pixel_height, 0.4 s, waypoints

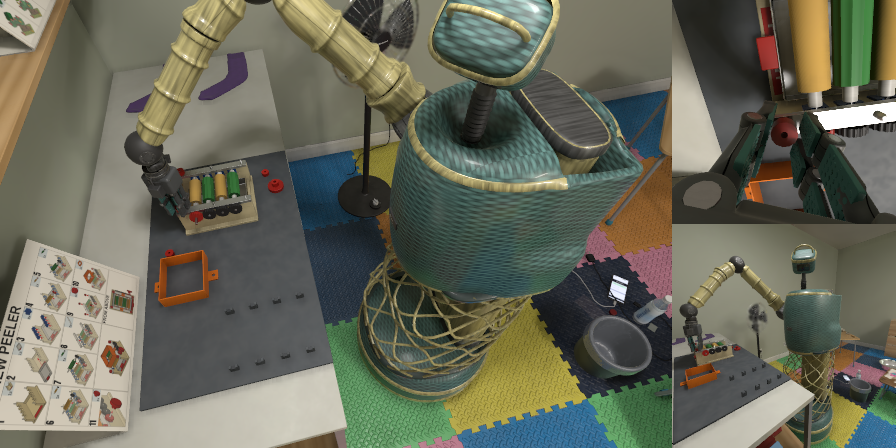R -500 881 722, 0 100 0, 98 0 -20, 27. Base. Camera 1012, -3 81 59, 100 4 0

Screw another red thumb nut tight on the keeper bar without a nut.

R178205130499388500510 B500500500
